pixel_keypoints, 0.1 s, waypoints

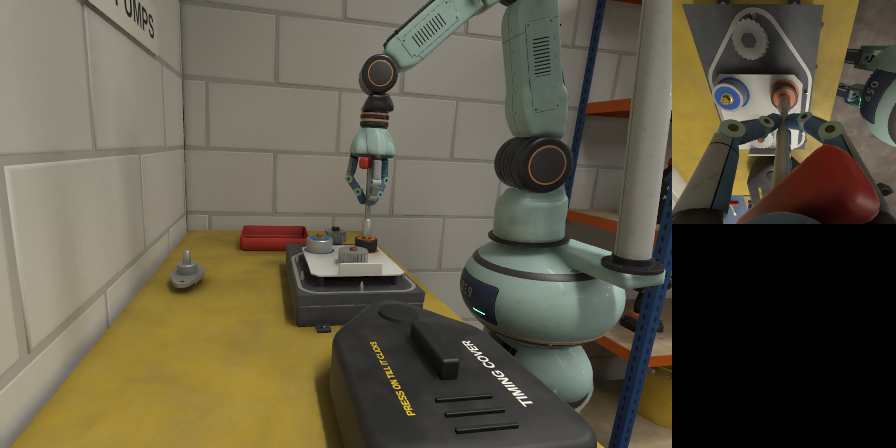R 71 -55 818, -5 98 20, 94 12 -31, 6, tips 0 -11 145, 9 5 146, -10 5 145. Base. Camera 1161, 5 -98 -21

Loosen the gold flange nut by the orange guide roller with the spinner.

R536370499527453498536455499t500520488i484486488m520488485 B499500500
